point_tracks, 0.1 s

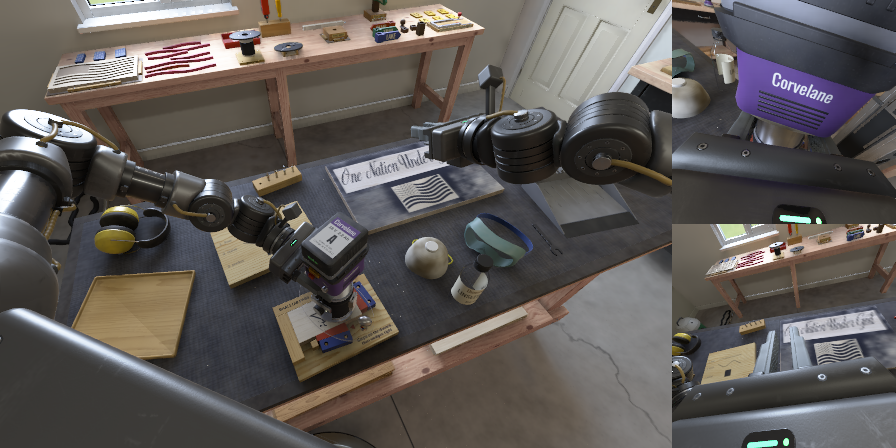R 161 -172 583, -39 -35 85, 90 -33 28, 17. L 3 107 595, 82 56 -14, -53 64 -55, 61. Base. Head 20 50. Camera 669, 0 -64 -77
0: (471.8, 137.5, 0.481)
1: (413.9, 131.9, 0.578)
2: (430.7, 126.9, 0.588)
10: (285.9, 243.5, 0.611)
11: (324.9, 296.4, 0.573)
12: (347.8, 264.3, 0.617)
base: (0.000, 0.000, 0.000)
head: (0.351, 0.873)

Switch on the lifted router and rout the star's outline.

0: (472.5, 137.8, 0.480)
1: (414.4, 132.1, 0.577)
2: (431.2, 127.0, 0.587)
10: (284.6, 244.1, 0.608)
11: (325.3, 295.2, 0.572)
12: (345.5, 266.8, 0.611)
